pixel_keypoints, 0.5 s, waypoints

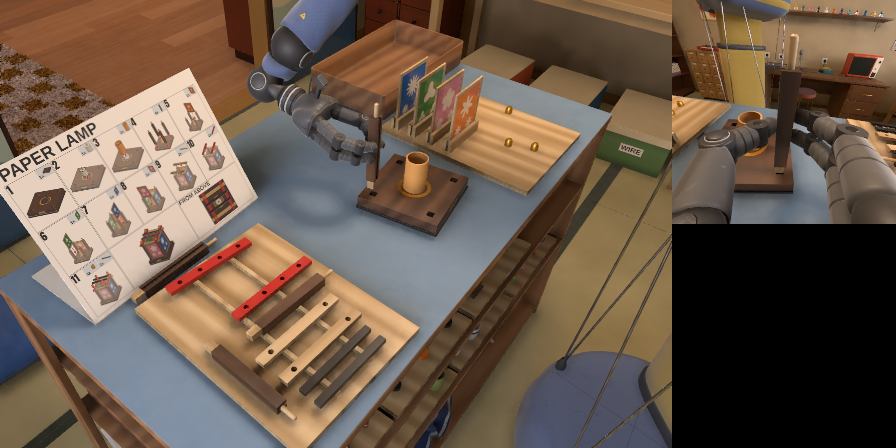R 68 -155 1127, 82 52 -23, -53 55 -64, 13, tips 0 -18 176, 15 18 178, -15 17 178. Base. Camera 797, 0 -74 -68

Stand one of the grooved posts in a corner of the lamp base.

R485345502537385498532392505t500528486i500477490m500476489 B500500500
